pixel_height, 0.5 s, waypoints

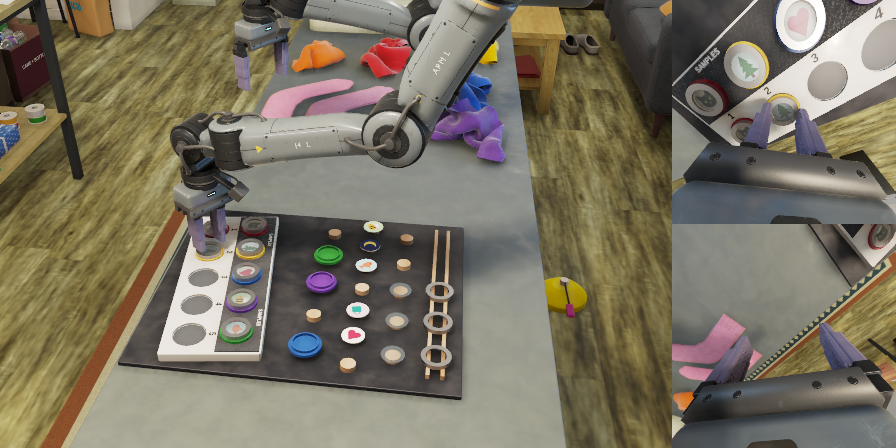R -157 621 1484, 0 100 0, -69 0 -73, 94. L -242 800 1149, 0 100 0, -71 0 -70, 35. Base. Camera 859, 0 56 83, 100 1 0

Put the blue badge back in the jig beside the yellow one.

R262075238 L266284072500500500516 B500500500
